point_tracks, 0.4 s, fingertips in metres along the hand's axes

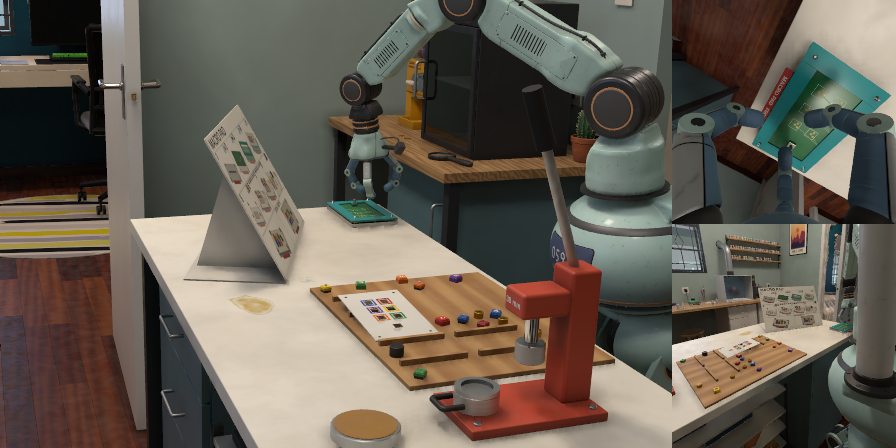R 89 -70 2304, 13 94 32, -93 23 -28, 49, tips 0 -32 134, 28 16 133, -28 18 133. Base. Camera 590, 2 -96 -26
0: (367.2, 142.5, 2.265)
1: (387.4, 189.4, 2.313)
2: (359.7, 195.9, 2.294)
3 thumb: (0.000, -0.032, 0.134)
4 index: (0.028, 0.016, 0.133)
5 middle: (-0.028, 0.018, 0.133)
base: (0.000, 0.000, 0.000)

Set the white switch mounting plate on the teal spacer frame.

0: (370.6, 138.6, 2.171)
1: (391.3, 188.0, 2.218)
2: (361.9, 194.5, 2.198)
4 index: (0.028, 0.017, 0.134)
5 middle: (-0.028, 0.016, 0.133)
